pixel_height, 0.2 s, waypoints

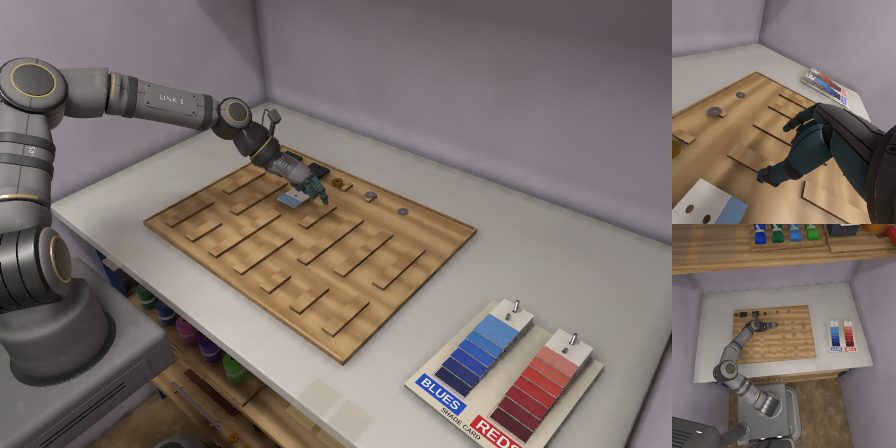R -72 571 831, 28 92 29, 74 -1 -67, 43, tips 12 1 104, 12 77 105, 6 37 62. Base. Camera 651, -2 62 79, 100 4 0

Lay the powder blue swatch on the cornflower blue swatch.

R287188050502499500501t500499500i500500500m500500500 B500500500
